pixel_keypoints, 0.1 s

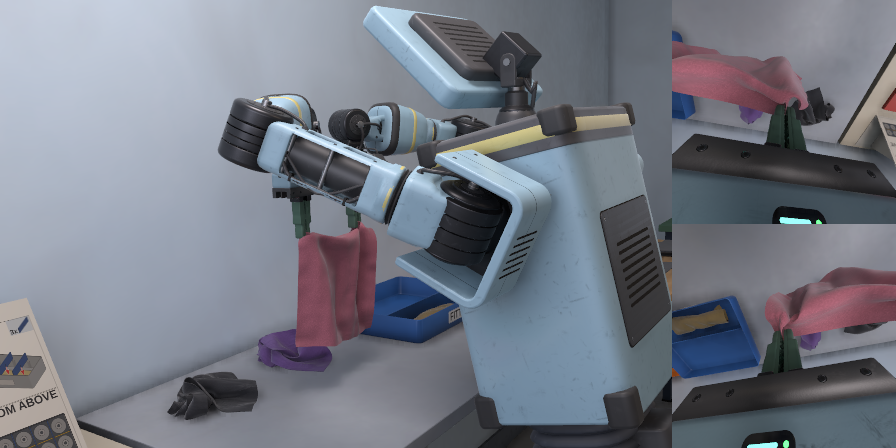R 40 -5 1560, 6 99 14, -60 15 -79, 3. L -66 16 1423, 5 99 14, -61 14 -78, 2. Base. Camera 534, -5 -99 -14

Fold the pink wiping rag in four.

R510418505517498507509501504 L459426505459517507465515504 B500500500
